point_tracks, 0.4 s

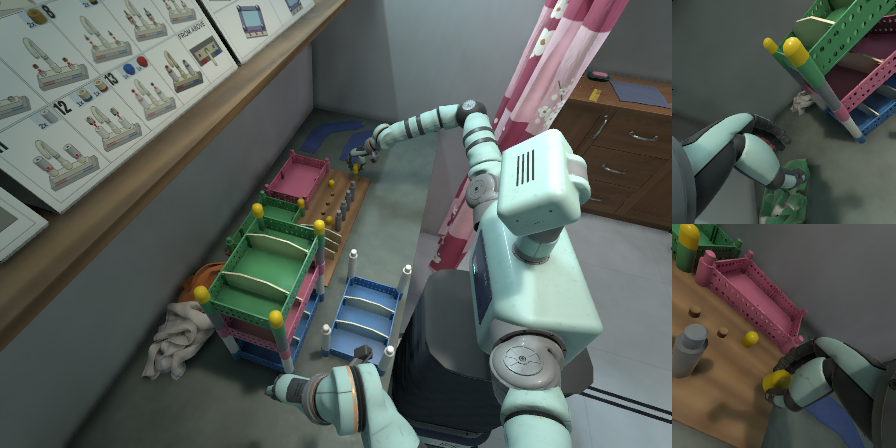R 80 -227 1305, -3 65 76, -88 -38 29, 20, tips 13 21 104, 20 53 105, 6 54 105. L -70 307 567, -3 65 76, 97 21 -15, 38, tips 13 -14 105, 20 -64 105, 5 -65 105. Base. Camera 935, 3 -65 -76
0: (357.2, 142.4, 1.214)
1: (359.1, 168.8, 1.300)
2: (350.3, 165.5, 1.311)
3: (0.013, 0.021, 0.104)
4: (0.020, 0.053, 0.105)
5: (0.006, 0.054, 0.105)
10: (290.2, 377.5, 0.476)
11: (311.1, 401.8, 0.562)
12: (280.1, 392.2, 0.571)
13: (0.013, -0.014, 0.105)
14: (0.020, -0.064, 0.105)
15: (0.005, -0.065, 0.105)
base: (0.000, 0.000, 0.000)

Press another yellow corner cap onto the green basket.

0: (343.1, 150.6, 1.149)
1: (344.6, 177.0, 1.236)
2: (338.7, 175.3, 1.242)
3: (0.014, 0.032, 0.102)
4: (0.019, 0.048, 0.104)
5: (0.005, 0.049, 0.103)
10: (289.8, 377.8, 0.476)
11: (310.8, 402.0, 0.563)
12: (279.9, 392.4, 0.571)
